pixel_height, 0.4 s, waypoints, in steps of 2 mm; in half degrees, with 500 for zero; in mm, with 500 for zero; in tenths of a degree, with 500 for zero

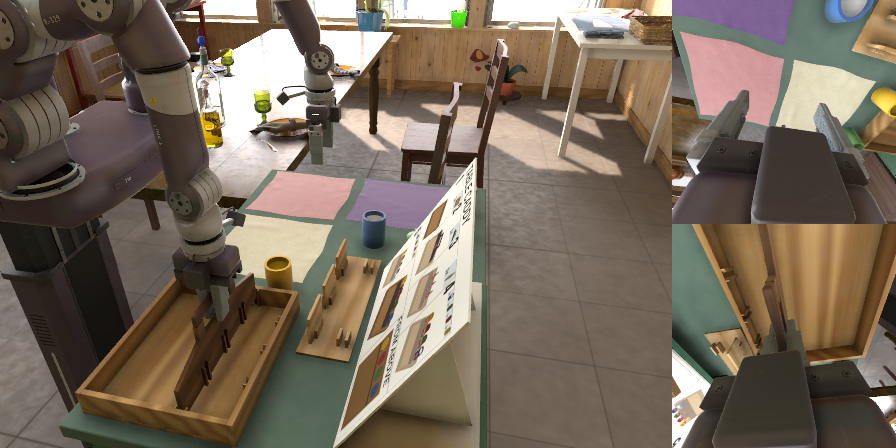R -215 566 660, 0 100 0, -97 0 24, 12. L -44 490 1152, 0 100 0, -21 0 -98, 94. Base. Camera 1538, -1 52 85, 100 2 0

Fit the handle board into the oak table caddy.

R216313481500500500490 L321149524500500500500 B500500500
